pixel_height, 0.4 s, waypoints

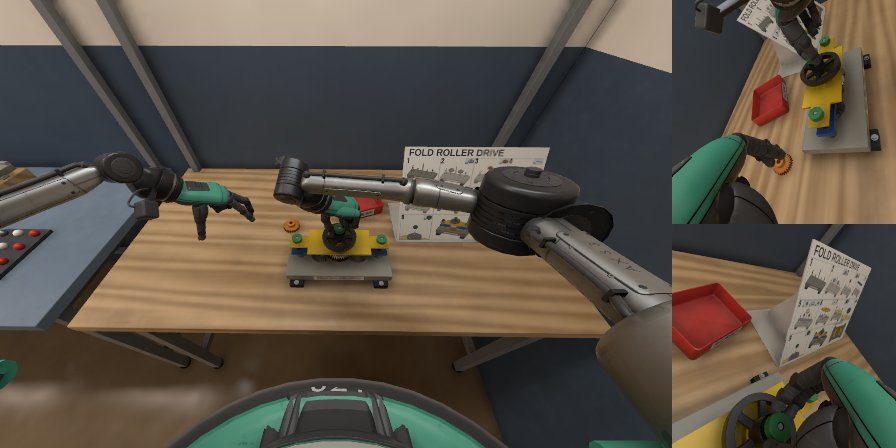R 8 434 375, 1 100 0, 86 -1 50, 23, tips 15 26 125, 24 64 126, 6 65 125, -10 40 66, -22 39 59. L -265 410 359, 0 100 0, -83 0 -56, 96, tips 15 12 123, 24 -105 124, 6 -106 125, -10 -40 66, -22 -39 60. Base. Head 0 47. Camera 605, 0 75 66, 100 0 0

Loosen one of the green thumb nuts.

R338226171500468500482t501513497i499490497m499492498r500500496l501500497 L226224195t500500500i500500500m500500500r500500500l500500500 B500500500 E500499
